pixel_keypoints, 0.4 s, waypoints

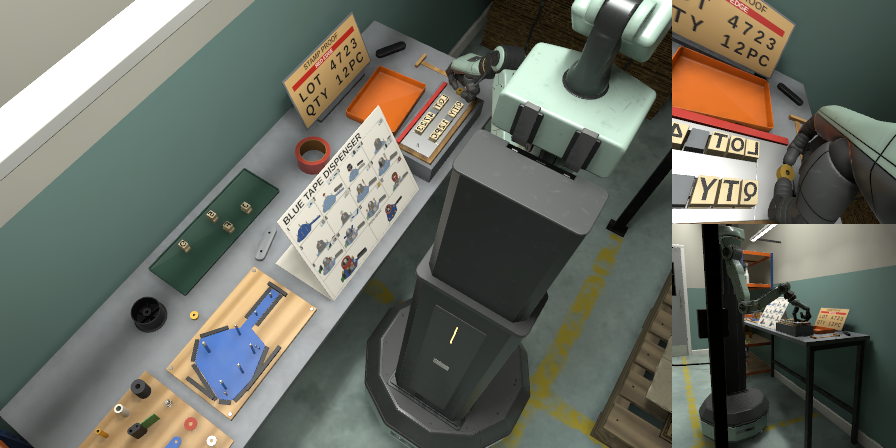R 367 -388 1778, 2 50 87, -49 -75 44, 7, tips 21 37 128, 24 75 129, 8 52 83, -13 49 74. Base. Camera 2296, -2 -50 -87

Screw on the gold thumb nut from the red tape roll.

R628259500626306502615300499t500498500i500501500m500500500r500500500 B500500500
